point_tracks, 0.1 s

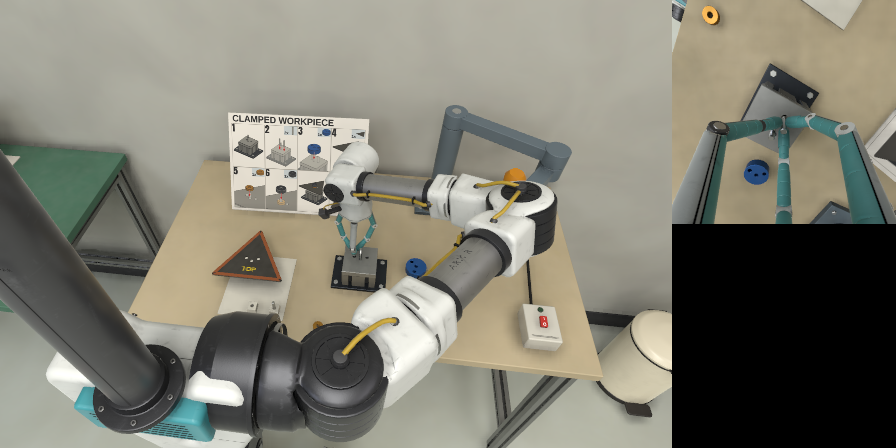R 49 64 1149, 1 66 75, 13 -75 65, 5, tips 0 -9 200, 8 4 200, -8 4 200. Base. Camera 1016, -1 -66 -75
0: (354.4, 216.7, 1.059)
1: (353.0, 250.8, 1.141)
2: (353.9, 243.4, 1.157)
3: (0.000, -0.009, 0.200)
4: (0.008, 0.004, 0.200)
5: (-0.008, 0.004, 0.200)
base: (0.000, 0.000, 0.000)

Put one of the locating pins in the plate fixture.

0: (354.1, 218.4, 1.064)
1: (352.8, 251.5, 1.147)
2: (353.6, 245.6, 1.160)
3: (0.000, -0.006, 0.200)
4: (0.004, 0.002, 0.198)
5: (-0.004, 0.002, 0.198)
